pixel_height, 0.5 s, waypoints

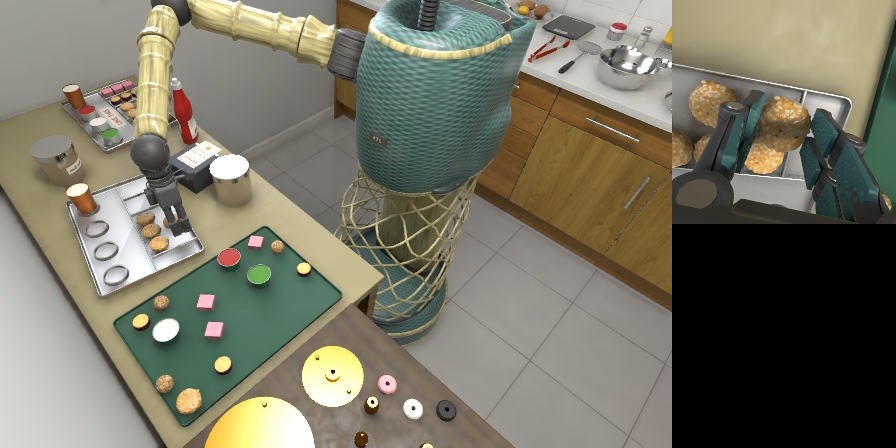R -418 867 774, 6 100 -7, 50 -9 -86, 46. Base. Camera 938, 2 74 67, 100 -2 0

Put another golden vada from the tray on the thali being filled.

R176223055499491501499 B500500500
